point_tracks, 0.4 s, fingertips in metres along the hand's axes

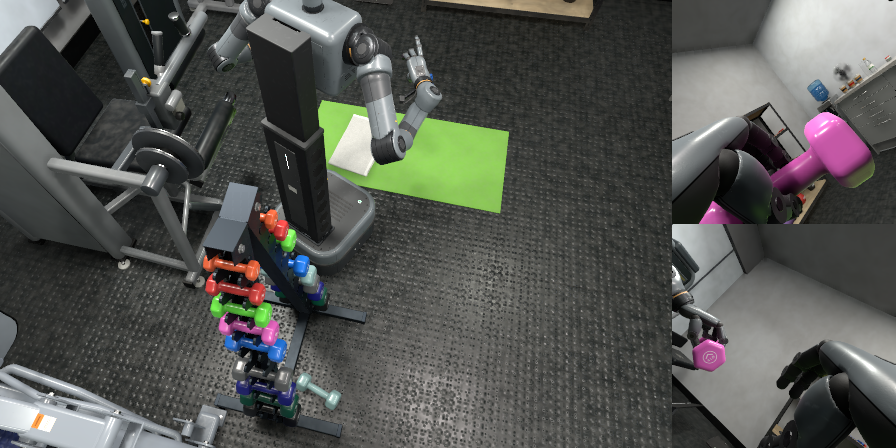R 272 -600 1787, -12 -33 94, -15 -93 -35, 52, tips 17 12 123, 27 81 125, 6 81 124, -22 144 97. L 65 -807 1952, 62 12 78, -63 66 40, 19, tips 17 -29 124, 25 -64 124, 6 -64 123, -14 -43 56. Base. Camera 2234, -4 -51 -86
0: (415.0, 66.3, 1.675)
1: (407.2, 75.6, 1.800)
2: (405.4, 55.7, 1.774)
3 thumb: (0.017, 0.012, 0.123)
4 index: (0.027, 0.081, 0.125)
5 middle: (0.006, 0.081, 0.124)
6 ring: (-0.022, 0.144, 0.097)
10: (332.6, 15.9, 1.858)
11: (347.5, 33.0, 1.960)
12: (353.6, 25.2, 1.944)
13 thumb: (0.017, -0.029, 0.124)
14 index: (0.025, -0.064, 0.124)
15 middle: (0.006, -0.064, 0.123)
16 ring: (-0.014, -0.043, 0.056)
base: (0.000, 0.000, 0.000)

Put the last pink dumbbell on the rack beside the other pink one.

0: (414.7, 66.3, 1.674)
1: (406.9, 75.5, 1.798)
2: (405.1, 55.7, 1.773)
5 middle: (0.006, 0.080, 0.124)
10: (331.8, 15.1, 1.853)
11: (347.9, 30.8, 1.952)
12: (351.6, 26.1, 1.942)
13 thumb: (0.021, -0.058, 0.112)
14 index: (0.024, -0.055, 0.121)
15 middle: (0.006, -0.057, 0.120)
16 ring: (-0.013, -0.043, 0.056)
base: (0.000, 0.000, -0.130)
